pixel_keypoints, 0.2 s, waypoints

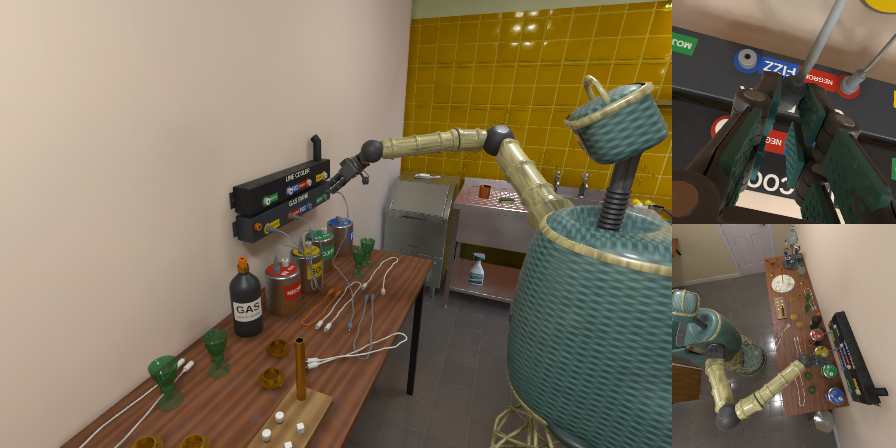R -12 -157 1495, -65 52 55, -47 30 -83, 15. Base. Camera 804, 1 -94 -35

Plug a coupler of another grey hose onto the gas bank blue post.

R510426538492449530490451539 B500500500
